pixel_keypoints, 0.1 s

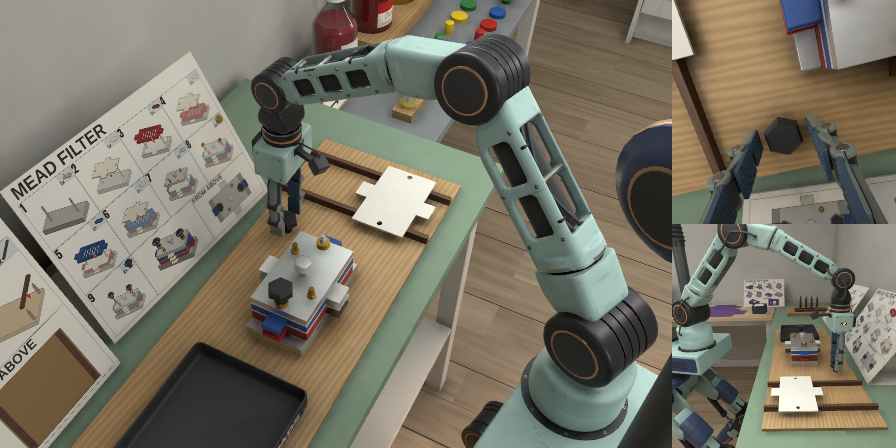R -89 -17 1357, -1 69 72, -44 65 -63, 52. Base. Camera 1824, 1 -69 -73

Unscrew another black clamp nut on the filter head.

R446388481463449480435481485
